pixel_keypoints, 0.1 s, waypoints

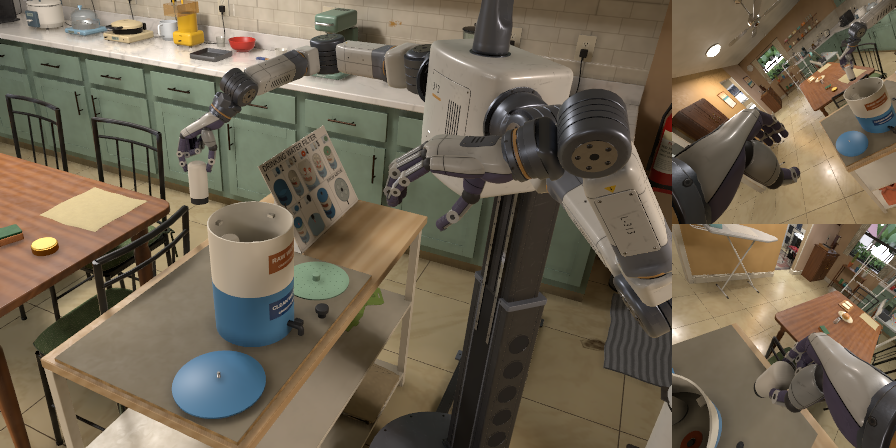R -345 -142 1451, -3 96 27, -100 -3 -2, 26, tips 15 19 124, 15 73 125, 7 45 63, -10 43 57, -22 42 51. L 111 -23 749, -40 70 59, 81 57 -13, 50, tips 15 -14 125, 21 -79 125, 4 -79 125, -13 -80 121, -27 -82 110. Base. Camera 1776, 3 -87 -49

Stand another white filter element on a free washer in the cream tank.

R375320455386395467374398459t501510498i501489498m500500500r500500501l500500500 L636362500607494501565451500t500500500i500500500m500500500r500500500l500500500 B500500500
